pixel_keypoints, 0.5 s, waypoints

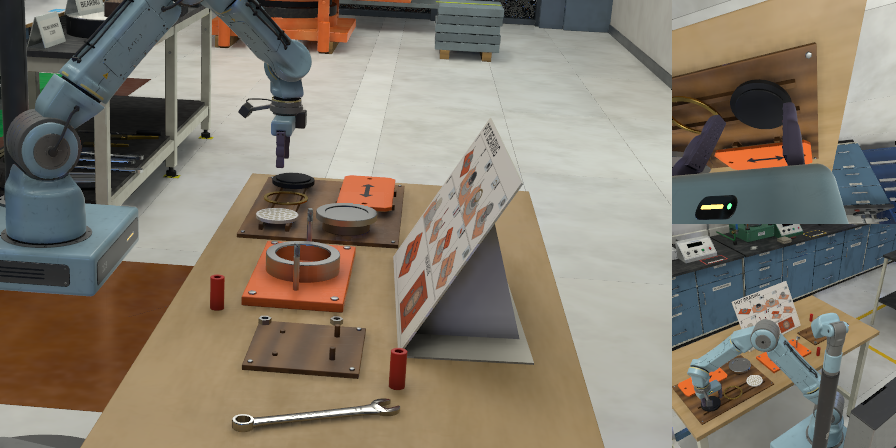R -110 -152 2359, -5 95 30, 8 -30 95, 72. Base. Camera 641, 4 -95 -30

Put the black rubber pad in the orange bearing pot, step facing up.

R450334502447424503451408502
